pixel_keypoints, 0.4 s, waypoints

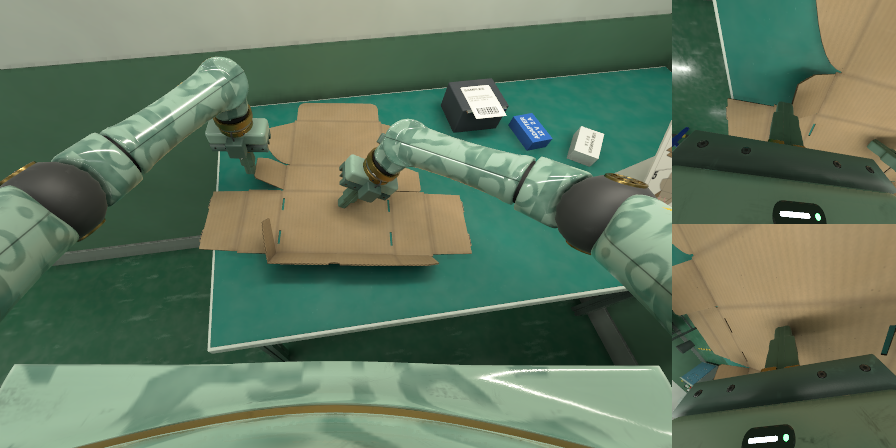R 18 -50 695, -50 43 75, 87 24 43, 0. L -189 -125 690, -1 50 86, 100 2 0, 0. Base. Camera 596, 0 -49 -87

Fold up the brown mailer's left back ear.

R538422508502465507510469507 L424338469441405474432404474 B500500499
